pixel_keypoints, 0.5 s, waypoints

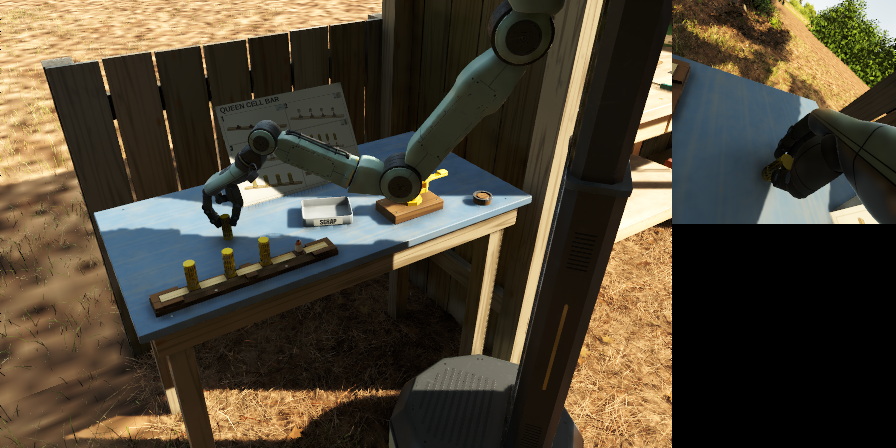R -291 -11 1420, 2 85 53, -99 -6 13, 17, tips 20 38 149, 31 73 150, 8 75 150, -13 50 70. Base. Camera 1641, -2 -85 -53

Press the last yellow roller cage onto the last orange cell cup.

R410416454418480457410480455t502515496i499492498m500493497r500503497 B500500500
